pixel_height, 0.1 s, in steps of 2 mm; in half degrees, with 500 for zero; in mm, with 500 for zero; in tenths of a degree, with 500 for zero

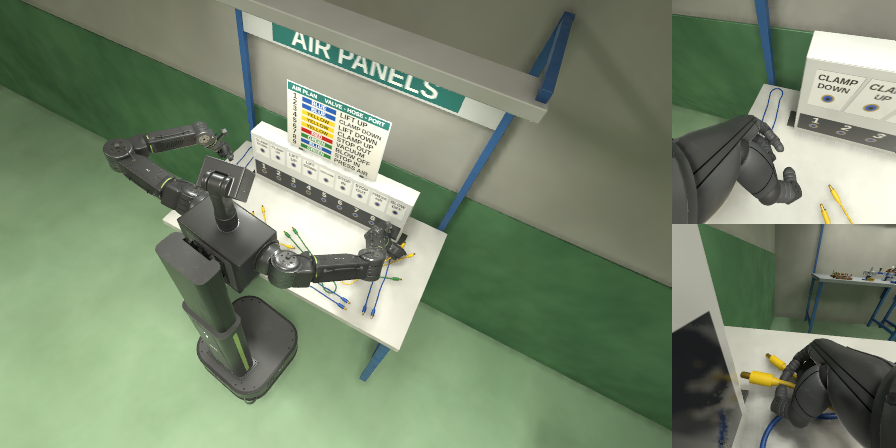R 442 1390 862, 40 81 43, 73 0 -68, 0, tips 14 29 90, 16 44 92, 5 38 52, -8 36 47, -18 35 43. L -335 1160 1146, 56 78 -28, 14 -42 -90, 14, tips 14 -21 90, 14 -58 92, 5 -37 62, -8 -34 55, -18 -33 50. Base. Camera 2212, 8 81 58, 99 -10 0

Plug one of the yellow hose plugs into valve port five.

R399250416500498500500t502515492i503486490m500500500r500500500l501499500 L232158526500500500501t500501500i500500500m500500499r500500500l501500500 B500500500
